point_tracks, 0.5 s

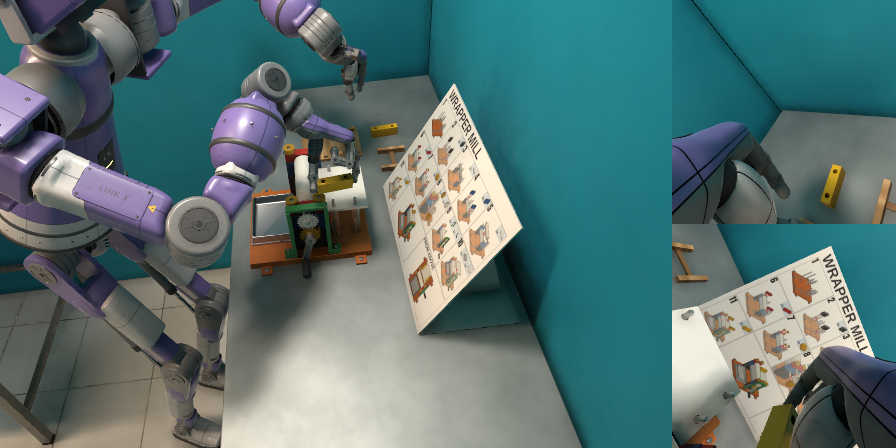R 6 -85 1041, 16 93 32, 95 -24 21, 49, tips 15 -3 125, 14 76 125, 6 45 62, -10 43 56. L 47 -320 1303, 7 70 71, -50 64 -58, 11, tips 15 -28 124, 15 -65 126, 6 -43 74, -10 -40 66. Base. Camera 878, -7 -70 -71
0: (327.4, 116.3, 1.002)
1: (320.8, 182.7, 1.033)
2: (354.8, 174.7, 1.048)
3: (0.015, -0.003, 0.125)
4: (0.014, 0.076, 0.125)
5: (0.006, 0.045, 0.062)
6: (-0.010, 0.043, 0.056)
10: (352.1, 42.8, 1.218)
11: (351.4, 92.9, 1.294)
12: (357.7, 86.3, 1.312)
13: (0.015, -0.028, 0.124)
14: (0.015, -0.065, 0.126)
15: (0.006, -0.043, 0.074)
16: (-0.010, -0.040, 0.066)
base: (0.000, 0.000, 0.000)

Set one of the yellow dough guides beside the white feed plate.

0: (337.9, 125.8, 1.076)
1: (331.9, 186.8, 1.105)
2: (358.1, 183.5, 1.105)
3: (0.015, 0.023, 0.127)
4: (0.018, 0.048, 0.117)
5: (0.006, 0.045, 0.063)
10: (352.1, 42.8, 1.218)
11: (351.4, 92.9, 1.294)
12: (357.7, 86.4, 1.312)
14: (0.016, -0.065, 0.126)
15: (0.006, -0.043, 0.073)
